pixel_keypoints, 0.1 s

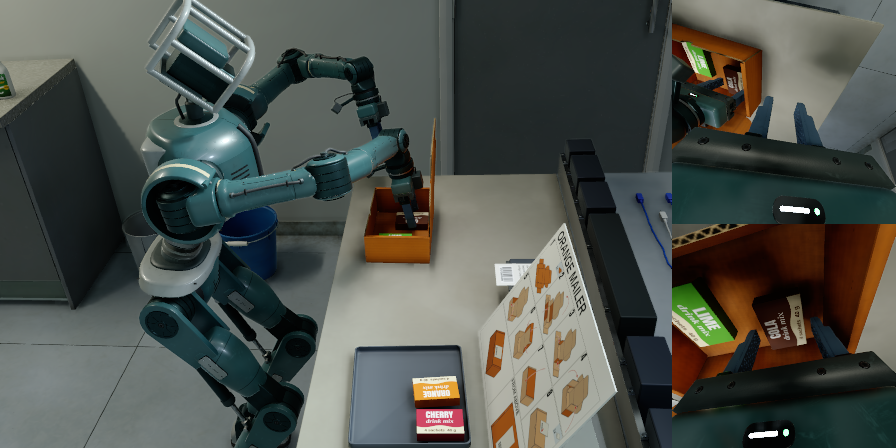R 194 -24 1829, 28 83 49, 15 -54 83, 71. L 120 -204 1923, 29 92 24, 23 -32 92, 30. Base. Camera 1001, -9 -84 -53

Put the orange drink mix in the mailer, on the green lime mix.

R563413494 L531319500 B500500500
